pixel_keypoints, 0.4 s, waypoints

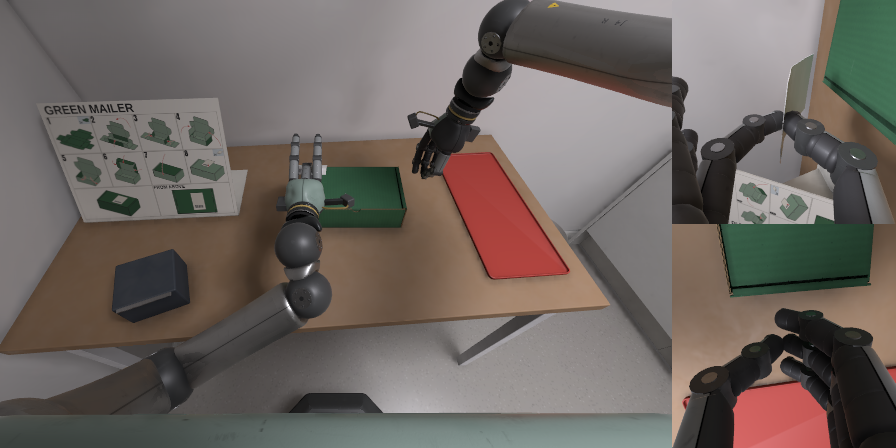R 217 -129 672, -20 58 79, 1 -81 59, 0, tips 0 -9 145, 23 3 146, 0 6 147, -23 3 146. L -60 -114 632, 0 -64 77, 0 77 64, 0, tips 0 7 144, 23 -80 145, 0 -5 146, -23 -81 144. Base. Head 0 52. Camera 1407, 0 -61 -79

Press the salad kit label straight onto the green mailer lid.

R588338564577404560576397558t500503499i500500500m500496499r500500500 L512461520510423517510411518t500483490i500500500m500528482r500500500 B500500500
